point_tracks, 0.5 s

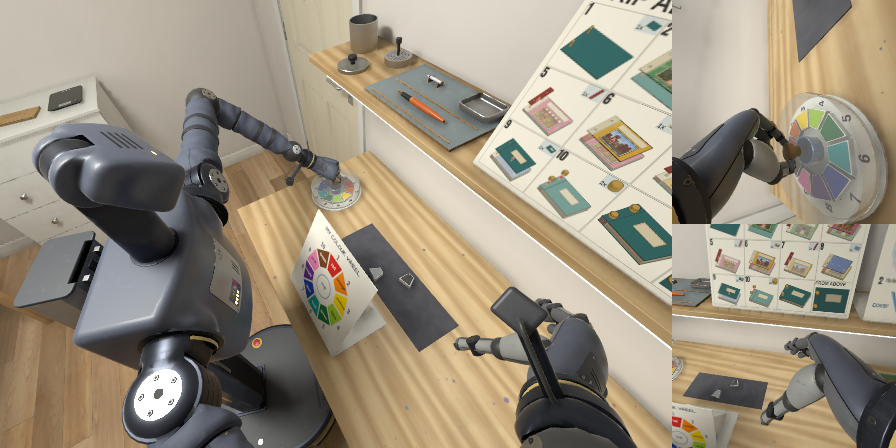R 209 126 373, -11 10 99, 94 -32 14, 96, tips 15 -12 123, 21 106 124, 4 106 125, -13 107 122, -28 104 102. L -5 -177 1218, 33 16 93, -87 -33 36, 12, tips 15 -27 124, 15 -63 125, 7 -45 63, -10 -43 55, -22 -42 51. Camera 915, -10 -62 -78
0: (601.0, 359.1, 0.255)
1: (464.0, 343.5, 0.365)
2: (545.0, 308.3, 0.382)
3: (0.015, -0.012, 0.123)
4: (0.021, 0.106, 0.124)
5: (0.004, 0.106, 0.125)
6: (-0.013, 0.107, 0.122)
7: (-0.028, 0.104, 0.102)
10: (322.9, 169.1, 1.106)
11: (330.4, 177.7, 1.224)
12: (337.4, 179.9, 1.212)
13: (0.015, -0.027, 0.124)
14: (0.015, -0.063, 0.125)
15: (0.007, -0.045, 0.063)
16: (-0.010, -0.043, 0.055)
17: (-0.022, -0.042, 0.051)

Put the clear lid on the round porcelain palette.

0: (601.2, 359.8, 0.255)
1: (464.0, 344.0, 0.365)
2: (545.1, 308.8, 0.381)
10: (323.2, 171.3, 1.114)
11: (331.9, 180.0, 1.229)
12: (336.2, 181.4, 1.222)
13: (0.016, -0.042, 0.120)
14: (0.018, -0.047, 0.120)
16: (-0.010, -0.043, 0.056)
17: (-0.021, -0.042, 0.051)
